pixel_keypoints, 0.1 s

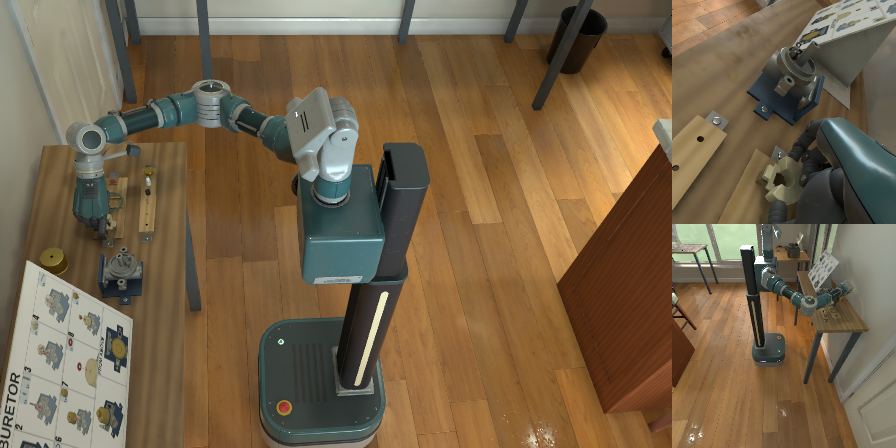R -553 3 1558, -9 58 81, 12 81 -57, 25, tips 16 19 106, 16 75 107, 6 43 66, -9 41 59, -21 40 54. Base. Camera 2193, 9 -58 -81

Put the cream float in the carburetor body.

R261452484272491482270507488t500503499i500496499m500500499r500501499l500500499 B500500500
